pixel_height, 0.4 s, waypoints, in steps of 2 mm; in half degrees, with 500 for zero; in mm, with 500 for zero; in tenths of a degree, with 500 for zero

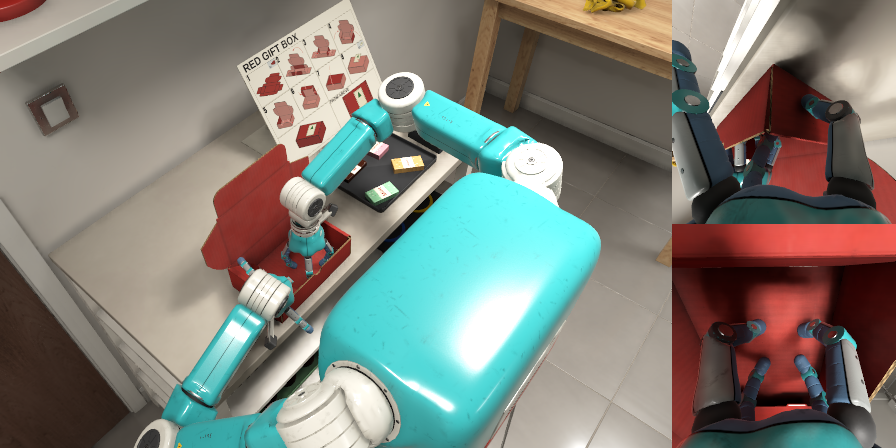R -81 1005 732, 0 100 0, 9 0 -100, 47, tips 0 -35 123, 28 0 124, 0 26 123, -33 0 124. L -143 968 622, -3 85 53, -71 36 -61, 37, tips 0 34 126, 98 0 106, 0 -16 125, -102 0 103. Base. Camera 1901, -1 76 64, 100 2 0

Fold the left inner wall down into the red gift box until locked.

R308265443500500501499t500501500i497500501m500501500r497500501 L272300463490495508477t500489498i500500500m500506498r500500500 B500500500
